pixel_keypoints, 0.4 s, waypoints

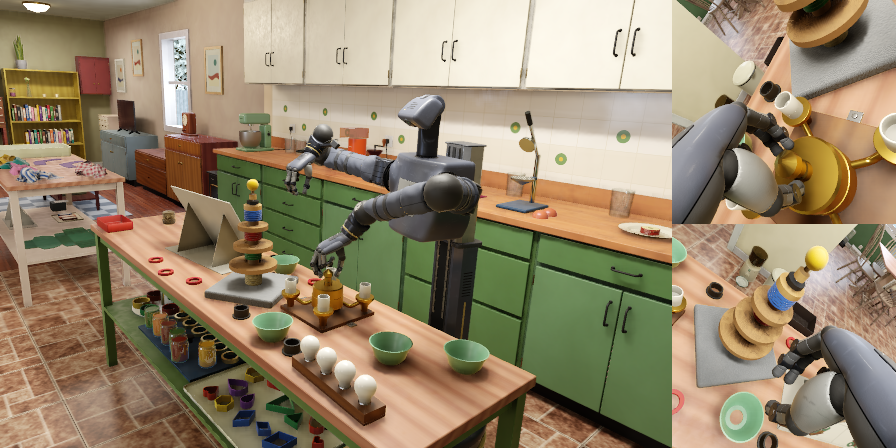R -128 -117 1763, -4 97 26, -80 12 -58, 25, tips 15 27 125, 24 66 125, 6 67 125, -10 41 66, -22 39 59. L -22 149 1521, -4 97 26, 100 2 6, 34, tips 15 -22 124, 23 -71 125, 6 -72 126, -10 -40 66, -21 -39 60. Base. Camera 663, 3 -97 -26

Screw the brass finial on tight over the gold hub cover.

R464399500467448498459450502t500500500i500500500m500500500r500500500l500500500 L493515500496568511487574490t500500500i500500500m500500500r500500499l500500500 B500500500
